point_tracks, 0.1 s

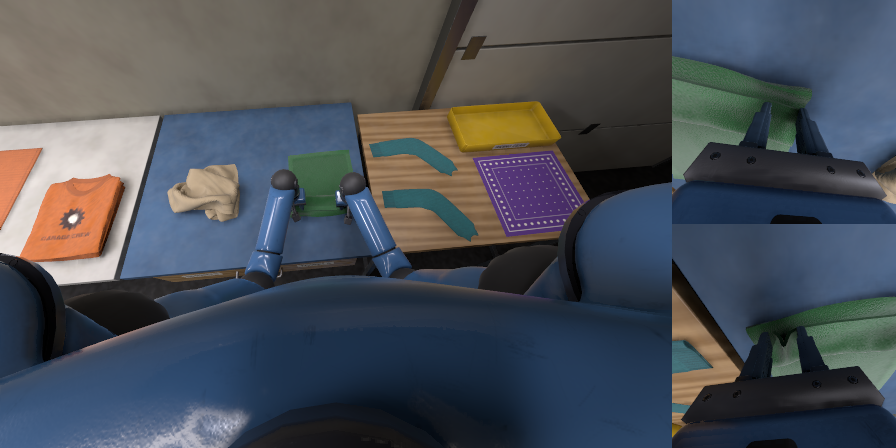R 44 -72 881, -2 19 98, -99 9 -4, 36. L -158 -69 889, -1 26 97, -99 9 -4, 36. Base. Head -6 67. Camera 1620, 0 -39 -92
0: (348.8, 195.0, 0.764)
1: (353.3, 204.0, 0.882)
2: (339.1, 205.2, 0.880)
10: (289.7, 194.1, 0.774)
11: (288.1, 206.4, 0.888)
12: (302.3, 205.1, 0.891)
base: (0.000, 0.000, 0.000)
head: (-0.106, 1.174)

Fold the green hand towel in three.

0: (348.7, 195.3, 0.765)
1: (353.3, 204.2, 0.884)
2: (339.1, 205.4, 0.882)
10: (289.9, 194.4, 0.776)
11: (288.2, 206.6, 0.891)
12: (302.4, 205.3, 0.893)
